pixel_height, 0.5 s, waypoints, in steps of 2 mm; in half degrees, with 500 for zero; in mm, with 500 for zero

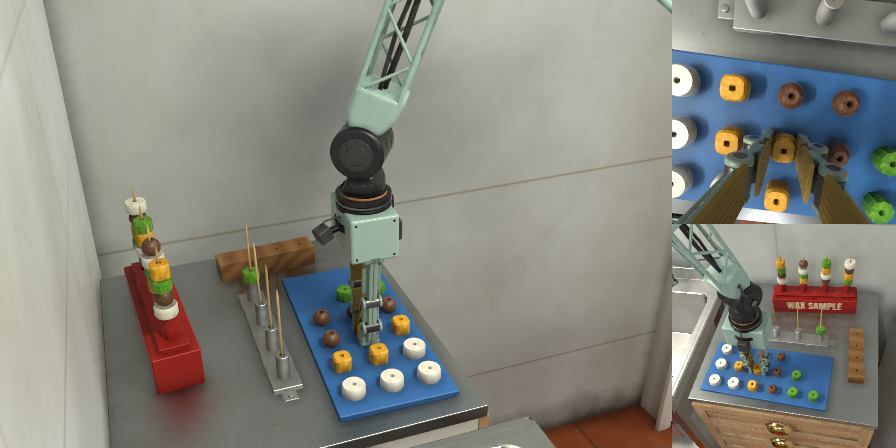R 29 755 1045, 0 100 0, -27 0 96, 29. Camera 1689, -1 47 88, 100 3 0

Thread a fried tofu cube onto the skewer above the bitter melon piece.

R364318474500500500493
